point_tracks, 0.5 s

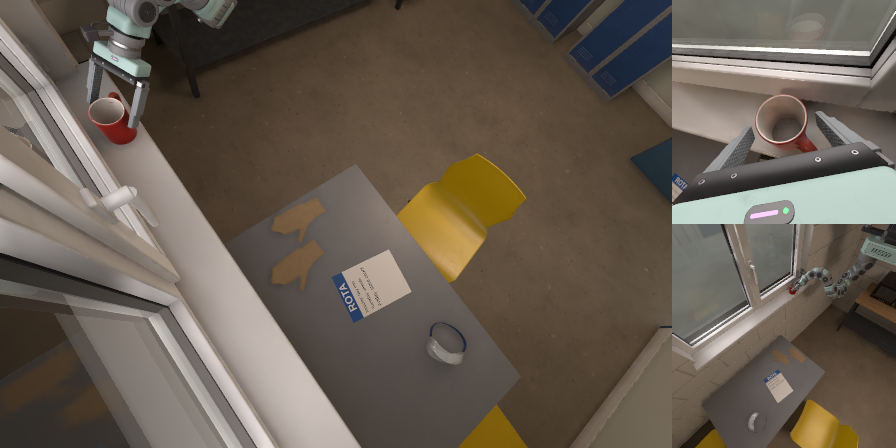R -547 -278 848, -46 76 45, -86 -51 -2, 104. Base. Camera 2171, 19 -31 -93
0: (121.1, 62.0, 0.794)
1: (134.3, 122.6, 0.849)
2: (90.1, 96.6, 0.847)
base: (0.000, 0.000, 0.000)

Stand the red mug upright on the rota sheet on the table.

0: (117.9, 77.3, 0.810)
1: (131.6, 135.7, 0.865)
2: (88.2, 110.8, 0.864)
